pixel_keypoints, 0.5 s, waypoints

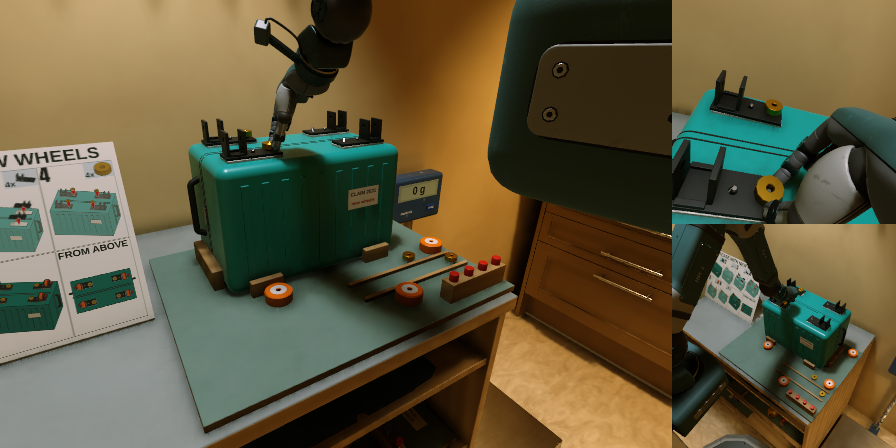R -106 -140 638, -38 87 31, -19 -40 90, 7, tips 11 33 123, 15 63 125, 7 45 62. Base. Camera 399, 1 -91 -41

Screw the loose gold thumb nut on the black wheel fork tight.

R472280498436378506438374497t514518494i503480493m500500500 B500500500
